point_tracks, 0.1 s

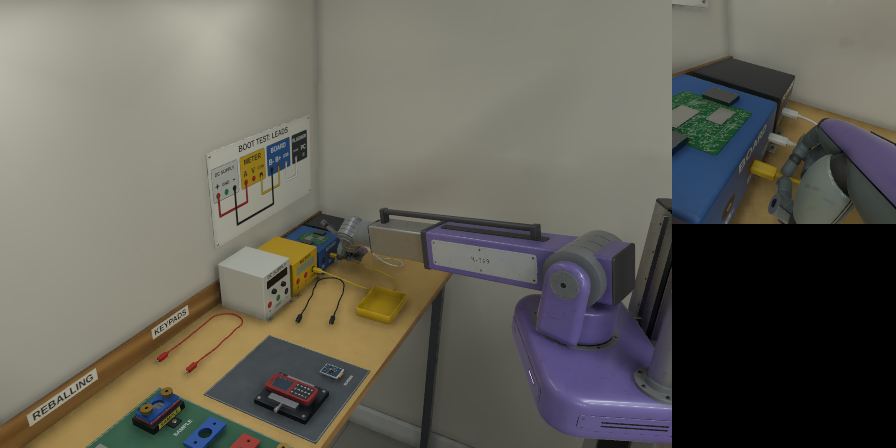R 14 115 1722, -39 72 58, 52 -35 78, 0, tips 18 40 103, 20 54 103, 6 35 83, -8 31 75, -18 31 67. Base. Camera 845, 0 -91 -41
0: (355.0, 232.7, 1.652)
1: (337.8, 261.1, 1.714)
2: (341.1, 258.5, 1.730)
3: (0.018, 0.040, 0.103)
4: (0.020, 0.054, 0.103)
5: (0.006, 0.035, 0.083)
6: (-0.008, 0.031, 0.075)
7: (-0.018, 0.031, 0.067)
base: (0.000, 0.000, 0.000)

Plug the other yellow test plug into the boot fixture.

0: (354.4, 232.4, 1.653)
1: (337.2, 260.9, 1.715)
2: (340.5, 258.3, 1.730)
3: (0.020, 0.057, 0.091)
4: (0.023, 0.038, 0.090)
5: (0.006, 0.033, 0.079)
6: (-0.008, 0.030, 0.071)
7: (-0.016, 0.031, 0.063)
